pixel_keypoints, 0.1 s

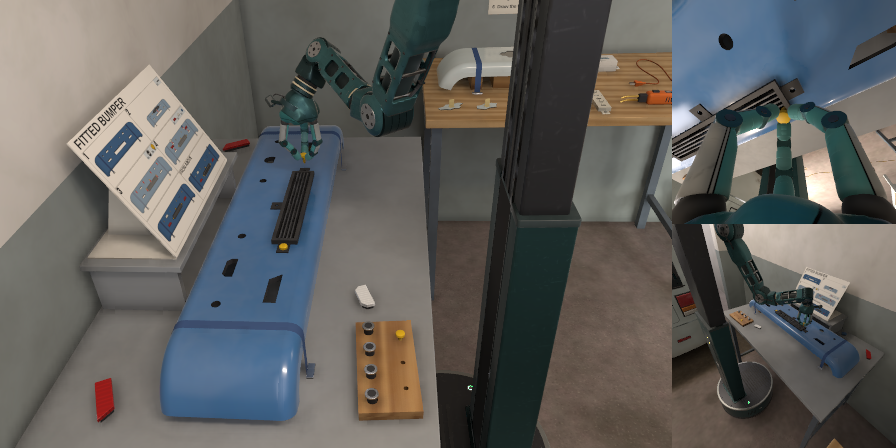R -80 -176 1457, 5 83 55, 90 -28 33, 12, tips 0 -15 152, 12 7 152, -12 7 152. Base. Camera 845, -6 -83 -56

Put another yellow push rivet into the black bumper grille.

R463326512463394514470392511t500512494i485490491m516490490 B500500500
